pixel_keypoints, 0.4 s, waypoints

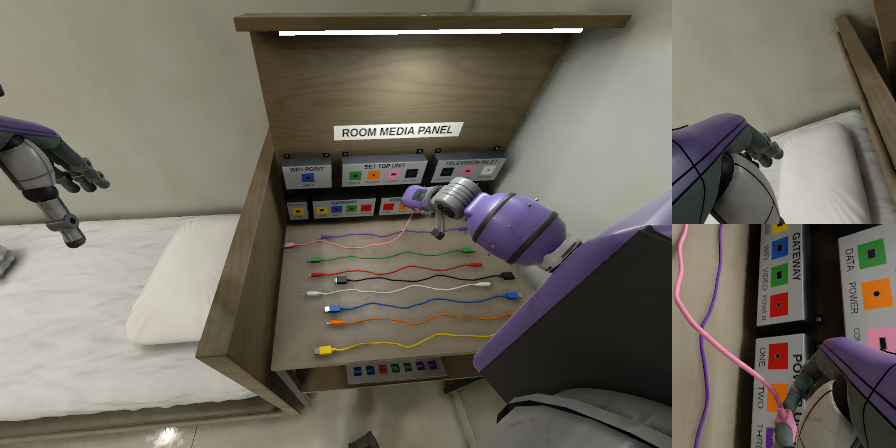R 255 -45 697, 44 21 88, -76 -44 48, 4, tips 17 33 107, 18 59 109, 6 45 62, -10 43 56. L -321 -23 287, 0 70 72, 45 64 -62, 96, tips 15 12 123, 21 -106 124, 4 -106 125, -13 -107 122. Base. Head -27 46. Camera 1376, 0 -70 -72

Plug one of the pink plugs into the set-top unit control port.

R577451461576467488571466477t505527480i507473477m500500501r500499500 L146321499 B500500500
